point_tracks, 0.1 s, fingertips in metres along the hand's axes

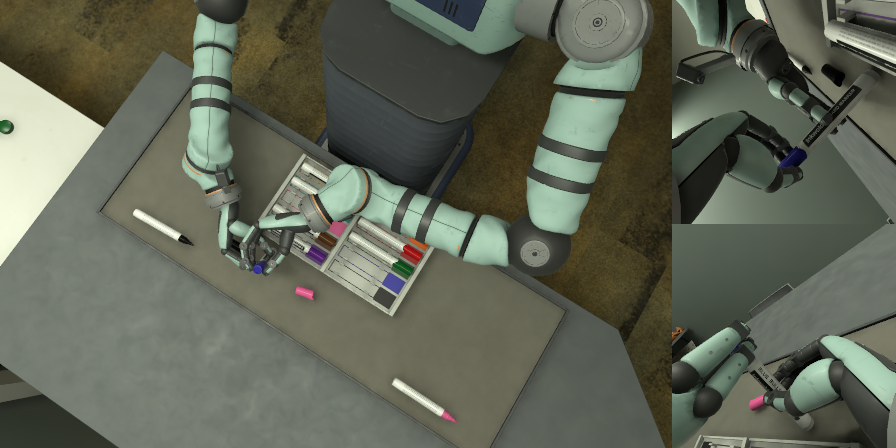R -127 60 1015, 85 53 5, -53 83 17, 11, tips 14 27 105, 17 50 106, 4 50 105. L -125 70 955, -37 92 14, 93 38 -2, 11, tips 12 -28 104, 17 -52 105, 4 -52 105. Base. Camera 1893, 0 -19 -98
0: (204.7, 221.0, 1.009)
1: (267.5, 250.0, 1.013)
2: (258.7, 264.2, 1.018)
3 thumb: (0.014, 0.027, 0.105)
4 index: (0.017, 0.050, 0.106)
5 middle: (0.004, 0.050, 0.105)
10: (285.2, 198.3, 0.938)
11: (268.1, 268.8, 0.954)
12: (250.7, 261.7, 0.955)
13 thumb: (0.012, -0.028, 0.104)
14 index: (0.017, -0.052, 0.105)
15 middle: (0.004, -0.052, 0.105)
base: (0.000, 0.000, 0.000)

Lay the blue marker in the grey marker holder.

0: (204.9, 221.0, 1.009)
1: (266.2, 252.4, 1.014)
2: (260.4, 261.7, 1.017)
3 thumb: (0.014, 0.041, 0.100)
4 index: (0.017, 0.041, 0.102)
5 middle: (0.004, 0.046, 0.103)
10: (285.2, 198.3, 0.938)
11: (265.0, 267.5, 0.955)
12: (253.8, 263.0, 0.955)
13 thumb: (0.013, -0.031, 0.104)
14 index: (0.017, -0.049, 0.105)
15 middle: (0.004, -0.051, 0.105)
